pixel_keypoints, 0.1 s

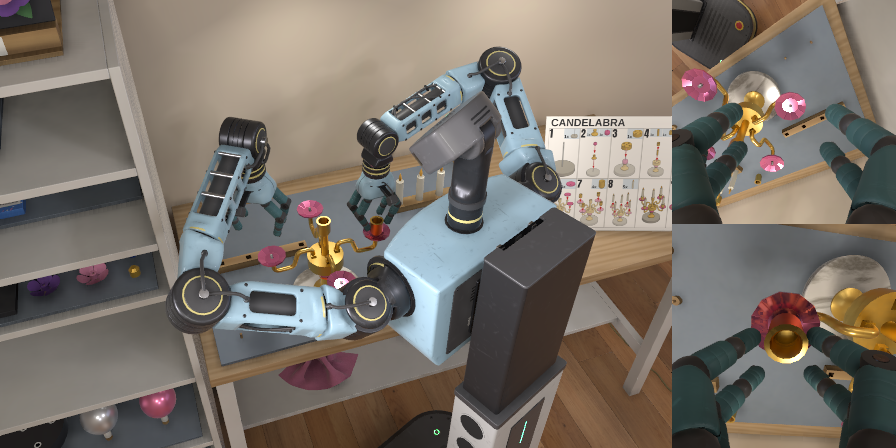R 87 -15 1585, 0 74 67, -91 28 -31, 35, tips 18 -26 131, 19 26 131, -19 25 131, -19 -25 131. L -151 -6 1375, 5 66 75, -97 -14 19, 65, tips 18 40 131, 19 -41 131, -19 -40 131, -19 40 131. Base. Camera 1285, -3 -73 -68

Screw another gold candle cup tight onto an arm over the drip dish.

R534430497538483501528501493t500500500i500500500m500500500r500500500 L415430500403490501445498500t500500500i500499500m500500500r500500500
